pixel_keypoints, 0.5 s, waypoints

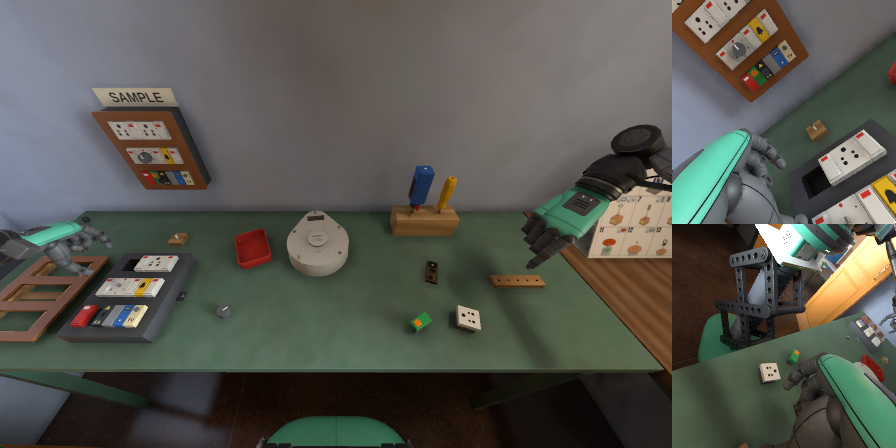R 421 64 455, 2 73 68, -86 36 -36, 43, tips 15 7 125, 15 87 125, 7 44 74, -10 40 66, -22 39 59. L -555 76 520, 1 62 78, 0 78 -62, 36, tips 15 -12 125, 15 -82 125, 7 -44 74, -10 -40 66, -22 -39 59. Base. Head 0 38. Camera 536, 0 -72 -70

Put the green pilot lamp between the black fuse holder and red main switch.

R748478499712537497697554502t500500500i500500500m500500500r500501499l500500500 L209500500253565496271530504t500500500i500500500m500500500r500500499l500500500 B489466500
